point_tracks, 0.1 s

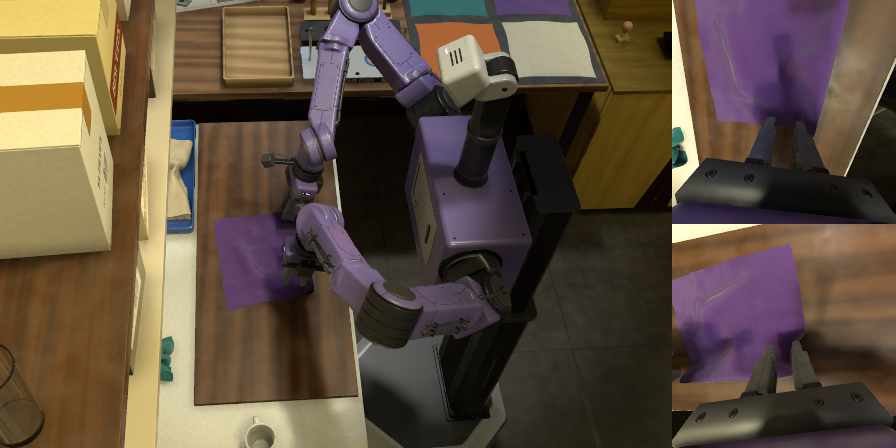R -111 -33 1848, -35 65 68, -19 -76 63, 24. L -89 115 1741, -28 55 79, 96 13 25, 26. Base. Camera 1540, 6 -59 -81
0: (303.7, 172.8, 1.767)
1: (288.3, 216.1, 1.834)
2: (285.4, 201.7, 1.862)
10: (307.8, 247.0, 1.647)
11: (304.4, 277.6, 1.747)
12: (283.5, 275.1, 1.735)
base: (0.000, 0.000, 0.000)

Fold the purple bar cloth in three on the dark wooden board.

0: (293.2, 171.6, 1.751)
1: (277.1, 213.7, 1.822)
2: (278.4, 199.5, 1.852)
10: (297.9, 244.6, 1.632)
11: (297.0, 275.7, 1.732)
12: (275.7, 274.1, 1.721)
